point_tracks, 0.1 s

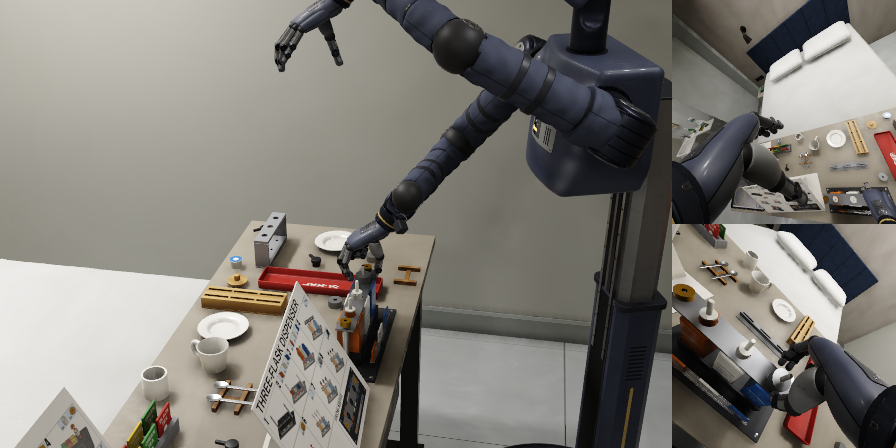R 62 119 2087, 2 89 45, -100 0 4, 42, tips 15 19 124, 23 75 125, 6 75 125, -10 40 66, -21 39 60. L -53 -330 1799, 2 89 45, 99 -8 11, 96, tips 15 12 123, 21 -106 124, 4 -106 125, -13 -107 122, -28 -104 102. Base. Camera 1183, -2 -89 -45
0: (361.1, 228.0, 2.033)
1: (374.4, 273.2, 2.086)
2: (348.3, 273.2, 2.088)
3: (0.015, 0.019, 0.124)
4: (0.023, 0.075, 0.125)
5: (0.006, 0.075, 0.125)
6: (-0.010, 0.040, 0.066)
7: (-0.021, 0.039, 0.060)
10: (307.2, 1.7, 1.745)
11: (337.4, 59.4, 1.805)
12: (280.8, 62.6, 1.792)
13: (0.015, 0.012, 0.123)
14: (0.021, -0.106, 0.124)
15: (0.004, -0.106, 0.125)
16: (-0.013, -0.107, 0.122)
17: (-0.028, -0.104, 0.102)
base: (0.000, 0.000, 0.000)

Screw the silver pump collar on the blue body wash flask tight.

0: (361.2, 228.3, 2.035)
1: (371.0, 271.7, 2.095)
2: (352.2, 275.4, 2.081)
3: (0.015, 0.025, 0.124)
4: (0.023, 0.070, 0.125)
5: (0.006, 0.071, 0.125)
7: (-0.021, 0.040, 0.060)
10: (307.3, 1.6, 1.746)
11: (337.4, 59.3, 1.806)
12: (280.8, 62.4, 1.794)
base: (0.000, 0.000, -0.001)
